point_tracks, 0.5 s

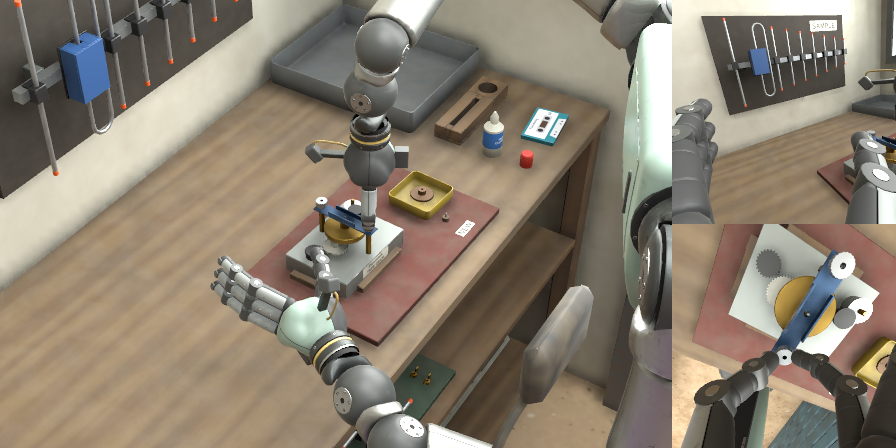R 51 -12 1739, 1 76 65, 5 -65 76, 11, tips 0 -14 145, 23 101 130, 0 15 147, -23 102 130. L -85 58 1502, -51 -66 55, 81 -17 55, 126, tips 0 76 145, 23 -74 147, 0 -74 147, -23 -74 147. Base. Camera 1249, -1 -76 -65
0: (368.8, 153.2, 1.661)
1: (367.7, 221.4, 1.727)
2: (368.2, 208.6, 1.751)
3: (0.000, -0.014, 0.145)
4: (0.023, 0.101, 0.130)
5: (0.000, 0.015, 0.147)
6: (-0.023, 0.102, 0.130)
10: (316.7, 330.1, 1.436)
11: (316.4, 256.2, 1.542)
12: (224.2, 277.2, 1.461)
13: (0.000, 0.076, 0.145)
14: (0.023, -0.074, 0.147)
15: (0.000, -0.074, 0.147)
16: (-0.023, -0.074, 0.147)
base: (0.000, 0.000, 0.000)

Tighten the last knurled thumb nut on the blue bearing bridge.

0: (369.0, 153.9, 1.662)
1: (362.1, 216.9, 1.738)
2: (374.0, 213.7, 1.744)
3: (0.000, -0.009, 0.143)
4: (0.023, 0.094, 0.135)
5: (0.000, 0.004, 0.144)
6: (-0.023, 0.094, 0.136)
10: (316.8, 329.9, 1.436)
11: (316.5, 256.2, 1.543)
12: (224.3, 277.1, 1.462)
